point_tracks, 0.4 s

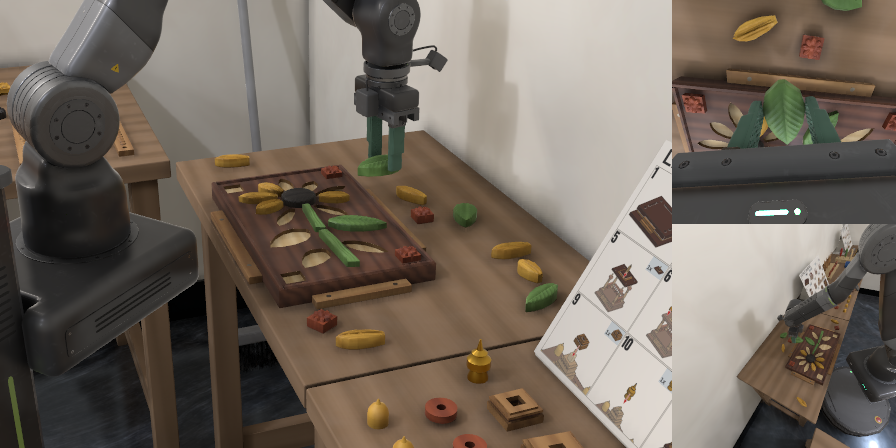R 76 -104 1537, 0 90 44, 52 37 -77, 45. Camera 679, 0 -90 -44
0: (385.5, 81.9, 1.485)
1: (372.4, 149.5, 1.562)
2: (395.5, 162.9, 1.512)

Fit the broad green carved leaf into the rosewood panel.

0: (328.9, 98.8, 1.417)
1: (315.5, 170.1, 1.489)
2: (342.0, 181.7, 1.450)
